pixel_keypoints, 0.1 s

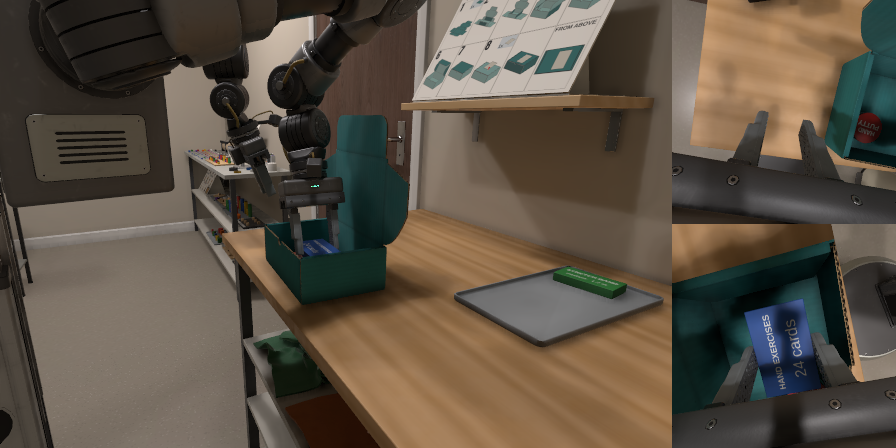R -35 40 737, 11 99 2, -92 10 -38, 57. L -157 -81 930, 31 87 37, 41 23 -88, 35. Base. Camera 297, 0 -97 -26

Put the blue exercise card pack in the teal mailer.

R473464512496556510463564516 L411372500 B500500500
